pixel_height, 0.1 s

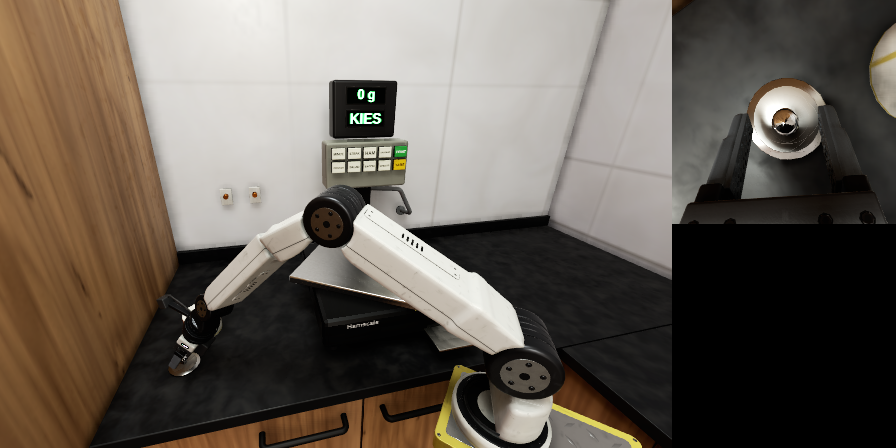R -351 537 513, -56 82 12, 22 0 98, 46. Camera 573, 0 39 92, 100 0 0

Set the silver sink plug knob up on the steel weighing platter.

R182356027
